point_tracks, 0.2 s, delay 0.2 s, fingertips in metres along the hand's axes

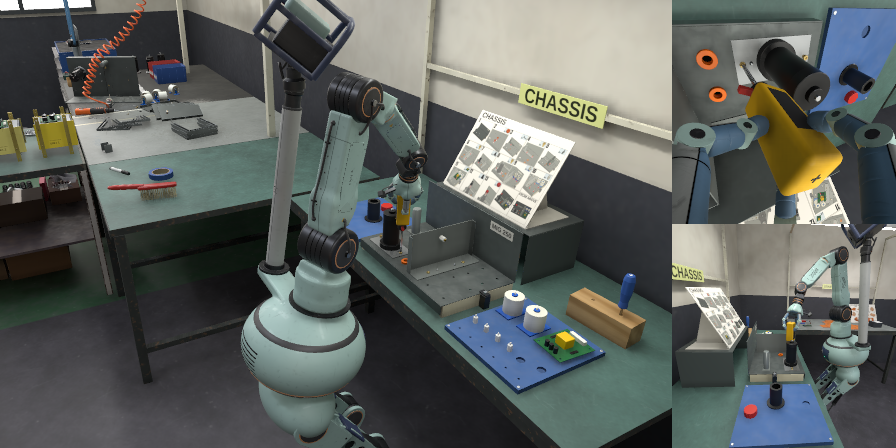R 219 -60 1772, 2 55 83, 5 -83 55, 39, tips 0 -23 144, 27 17 146, -24 16 145. Base. Camera 961, 0 -89 -45
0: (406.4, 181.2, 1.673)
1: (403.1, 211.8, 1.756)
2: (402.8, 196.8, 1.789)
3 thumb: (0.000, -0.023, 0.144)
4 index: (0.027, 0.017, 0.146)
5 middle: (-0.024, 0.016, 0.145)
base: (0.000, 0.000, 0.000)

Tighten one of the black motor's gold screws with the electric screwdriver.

0: (406.5, 181.0, 1.673)
1: (403.2, 209.8, 1.760)
2: (402.9, 198.7, 1.785)
3 thumb: (0.001, 0.006, 0.128)
4 index: (-0.024, -0.008, 0.103)
5 middle: (0.024, -0.008, 0.101)
